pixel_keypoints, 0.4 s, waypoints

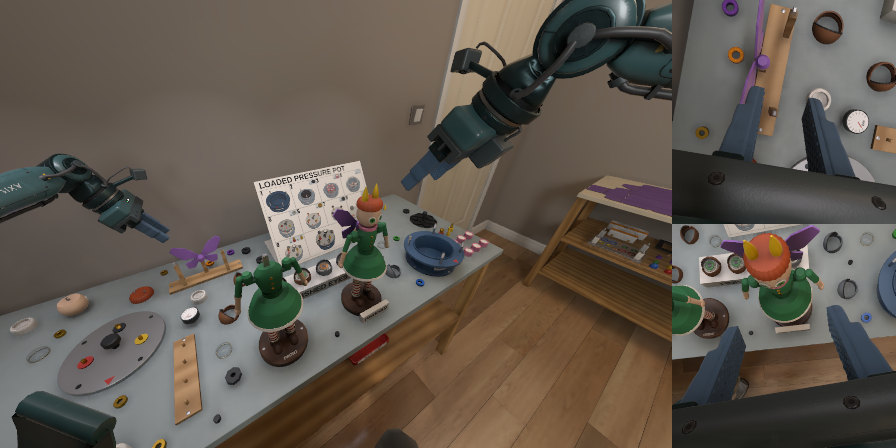R 147 -79 371, -35 43 83, 80 -33 50, 65. L -455 25 587, 41 60 69, 53 47 -71, 31. Base. Camera 1287, 0 -84 -54

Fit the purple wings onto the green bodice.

R652339506569437502600421504 L286480586333526578332512573 B500500500
